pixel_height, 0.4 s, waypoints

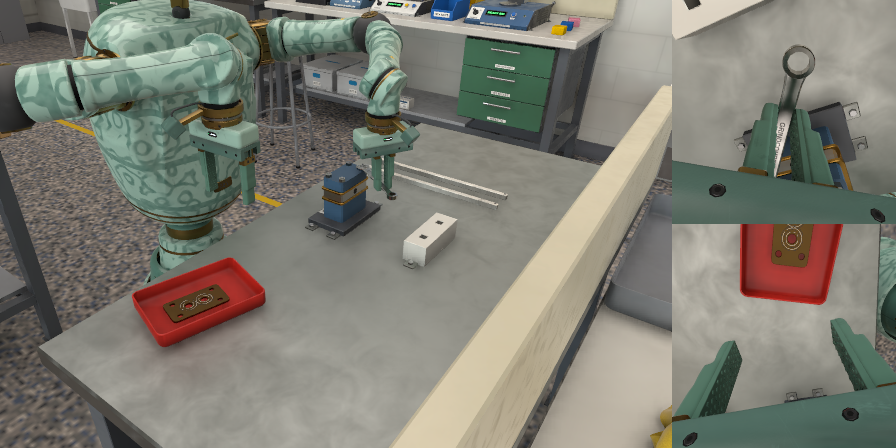R -179 418 810, -1 100 0, -83 0 56, 74. L 96 502 1003, 4 100 1, -94 4 -33, 12. Base. Camera 629, 0 51 86, 100 0 0

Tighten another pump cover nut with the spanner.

R226189211500499498500 L373183126499503504488 B500500500
